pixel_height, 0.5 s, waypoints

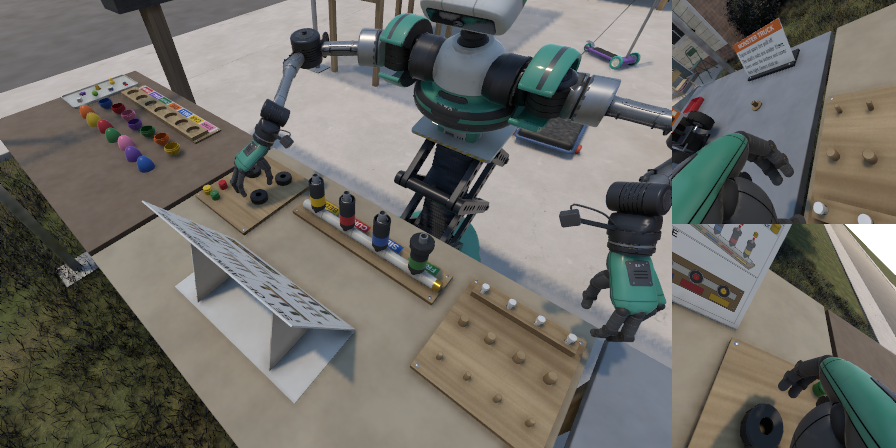R -259 647 756, 0 100 0, -85 0 -53, 68, tips 15 5 124, 24 88 126, 7 89 126, -10 40 66, -21 39 60. L 445 574 287, 0 100 1, 4 -1 100, 39, tips 15 -20 125, 24 -73 125, 6 -73 125, -10 -40 66, -21 -39 59. Base. Camera 699, -3 73 68, 100 3 0

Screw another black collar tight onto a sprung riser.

R257193021502500500484t500508500i500492500m500490500r500500500l499500500 L594316125t500501500i500500500m500500500l500500500 B500500500
